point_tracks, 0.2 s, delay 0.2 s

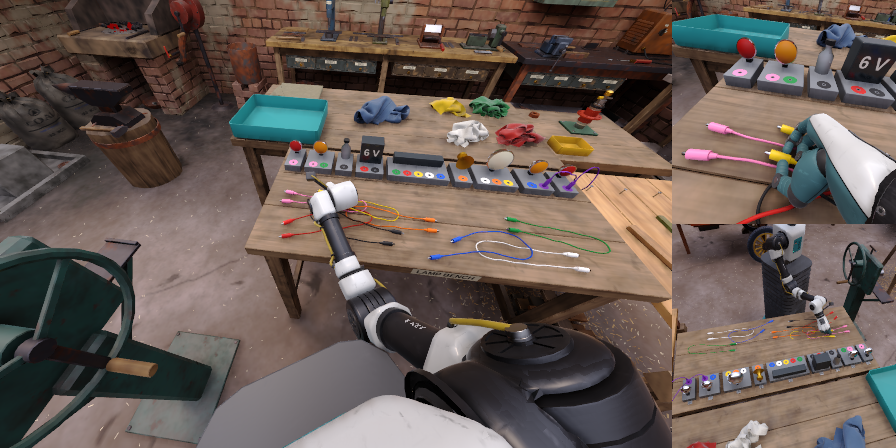R -63 -79 824, -51 43 75, 28 -74 62, 2, tips 18 34 106, 18 58 108, 7 44 65, -10 42 58, -21 41 52. Base. Camera 1391, 3 -63 -77
0: (334.5, 183.4, 0.734)
1: (316.9, 203.7, 0.817)
2: (318.8, 199.6, 0.831)
3: (0.018, 0.034, 0.106)
4: (0.018, 0.058, 0.108)
5: (0.007, 0.044, 0.065)
6: (-0.010, 0.042, 0.058)
7: (-0.021, 0.041, 0.052)
base: (0.000, 0.000, 0.000)

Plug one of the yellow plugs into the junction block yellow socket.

0: (347.6, 183.5, 0.683)
1: (331.5, 205.5, 0.774)
2: (332.4, 200.9, 0.785)
3: (0.019, 0.044, 0.102)
4: (0.020, 0.049, 0.103)
5: (0.007, 0.045, 0.063)
6: (-0.010, 0.043, 0.056)
7: (-0.022, 0.041, 0.051)
